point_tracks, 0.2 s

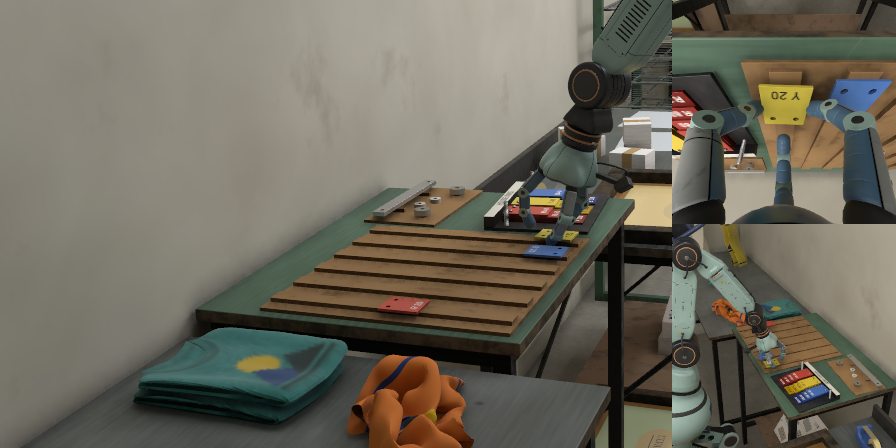R 348 6 1838, -24 88 40, -81 5 -59, 51, tips 0 -34 147, 30 20 146, -26 14 145. Base. Camera 559, -7 -96 -27
0: (571.1, 160.4, 1.790)
1: (562.1, 225.6, 1.859)
2: (532.1, 227.7, 1.818)
3: (0.000, -0.034, 0.147)
4: (0.030, 0.020, 0.146)
5: (-0.026, 0.014, 0.145)
base: (0.000, 0.000, 0.000)

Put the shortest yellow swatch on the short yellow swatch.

0: (570.8, 146.8, 1.785)
1: (558.8, 212.9, 1.850)
2: (535.0, 214.3, 1.817)
3: (0.000, -0.029, 0.146)
4: (0.025, 0.014, 0.145)
5: (-0.025, 0.014, 0.145)
